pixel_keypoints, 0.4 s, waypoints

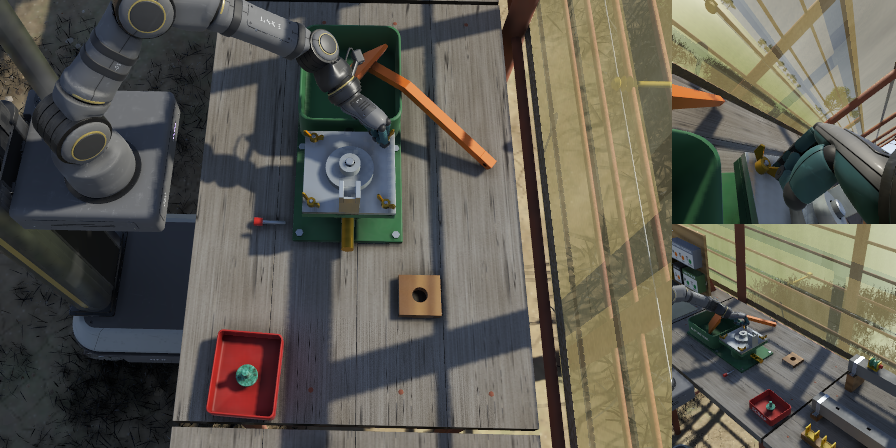R 87 -157 1270, 23 59 78, 66 50 -57, 0, tips 18 37 68, 14 41 105, 5 36 63. Base. Camera 1224, 0 -39 -92

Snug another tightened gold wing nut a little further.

R526299506535364506542370506t500499500i500500500m500500500 B500500500
